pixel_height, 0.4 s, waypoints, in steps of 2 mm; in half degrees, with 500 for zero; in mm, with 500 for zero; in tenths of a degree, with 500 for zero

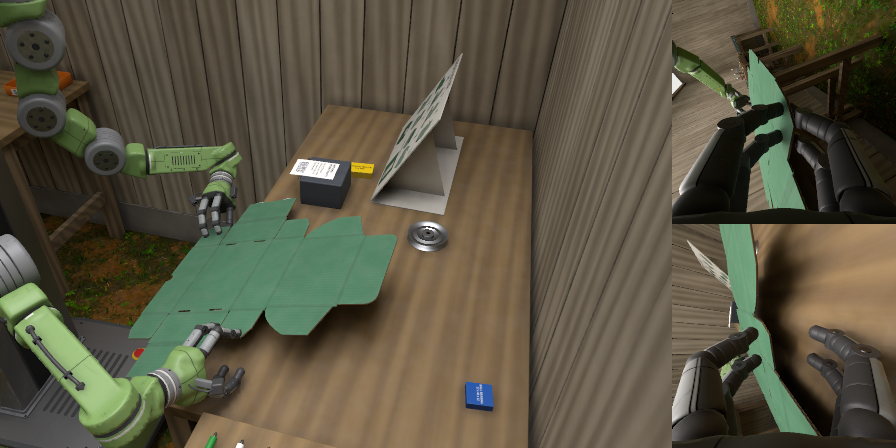R -191 808 659, 47 42 77, 6 86 -51, 56, tips 18 -36 147, 18 36 147, -18 36 147, -18 -36 147. L -302 885 1098, 1 29 -96, 34 90 27, 0, tips 18 6 146, 18 -7 145, -18 -7 146, -18 6 146. Base. Camera 1640, 0 61 79, 100 0 0

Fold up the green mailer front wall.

R230342416500500500499t500500500i500500500m500500500r500500500 L213233377501500501500t500476485i500535476m500536475r500466476 B500500500
